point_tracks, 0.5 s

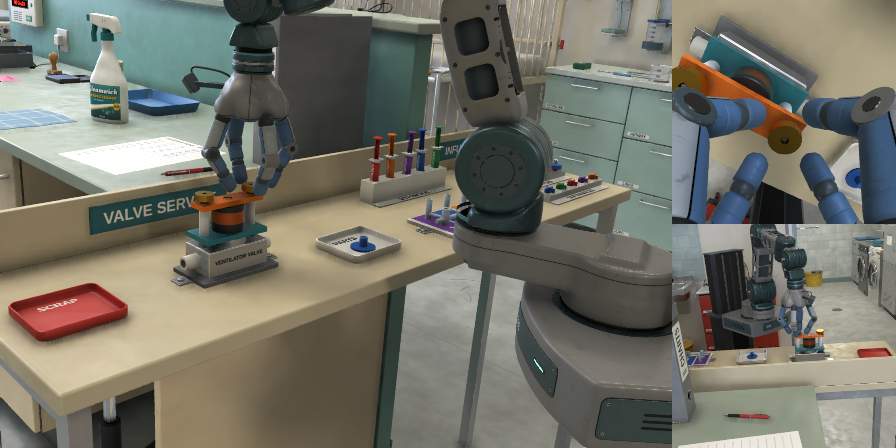R -129 -68 1096, -7 94 32, 85 -12 51, 46, tips 0 -32 157, 33 0 158, 0 33 157, -33 0 157. Base. Camera 439, 6 -94 -33
0: (251.4, 97.9, 1.057)
1: (228.9, 179.6, 1.079)
2: (268.8, 176.0, 1.113)
3: (0.000, -0.032, 0.157)
4: (0.033, 0.000, 0.158)
5: (0.000, 0.033, 0.157)
6: (-0.033, 0.000, 0.157)
base: (0.000, 0.000, 0.000)

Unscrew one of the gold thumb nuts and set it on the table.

0: (251.4, 98.7, 1.057)
1: (233.0, 177.0, 1.098)
2: (265.5, 179.9, 1.095)
3: (0.000, -0.024, 0.157)
4: (0.023, 0.000, 0.156)
5: (0.000, 0.023, 0.156)
6: (-0.023, 0.000, 0.156)
